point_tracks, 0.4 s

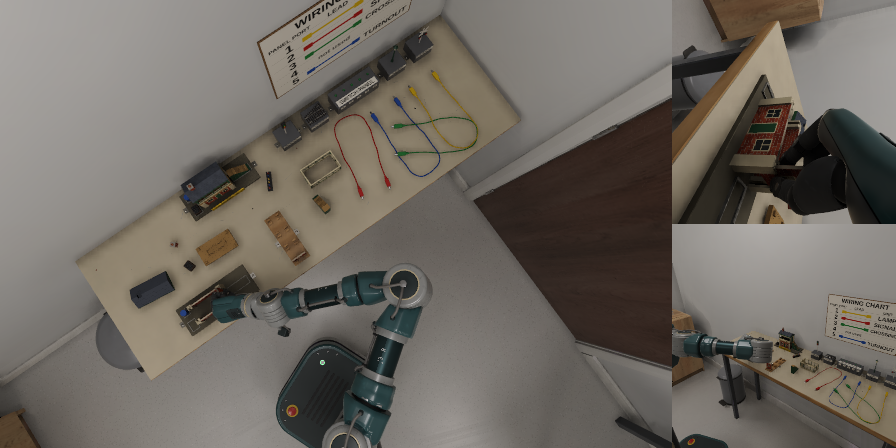R -305 194 1208, -41 -38 83, -82 56 -15, 0, tips 14 40 124, 16 54 125, 6 45 63, -10 43 55, -22 42 50. Base. Camera 1277, 0 -10 -99
0: (232.8, 319.0, 1.109)
1: (226.0, 292.3, 1.210)
2: (219.7, 296.6, 1.206)
3: (0.014, 0.040, 0.124)
4: (0.016, 0.054, 0.125)
5: (0.006, 0.045, 0.063)
6: (-0.010, 0.043, 0.055)
7: (-0.022, 0.042, 0.050)
base: (0.000, 0.000, 0.000)

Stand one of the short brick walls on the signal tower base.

0: (224.6, 309.1, 1.095)
1: (225.8, 291.6, 1.210)
2: (219.4, 295.7, 1.207)
3: (0.016, 0.048, 0.122)
4: (0.017, 0.048, 0.123)
6: (-0.010, 0.043, 0.056)
